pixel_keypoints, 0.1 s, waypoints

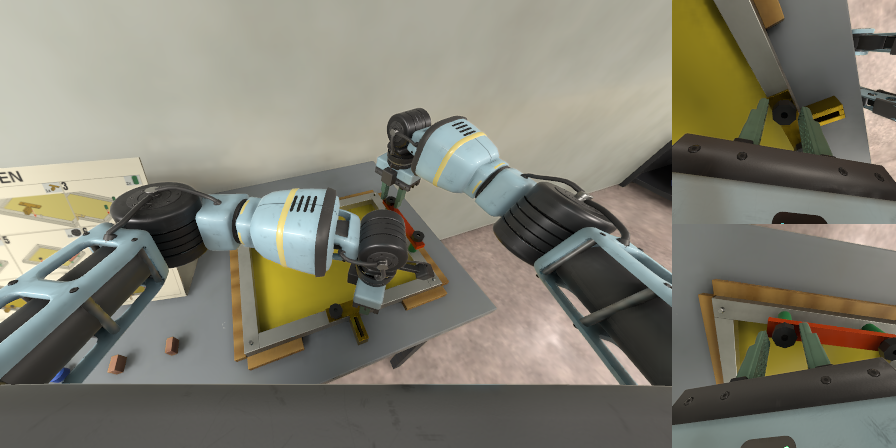R 159 -71 645, 0 67 74, 65 56 -51, 39. L 68 163 487, 0 67 75, -31 71 -63, 39. Base. Head 0 48. Camera 518, 0 -67 -74

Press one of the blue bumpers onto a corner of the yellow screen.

R566393458 L538554445527620454534583457 B500500500 E505501
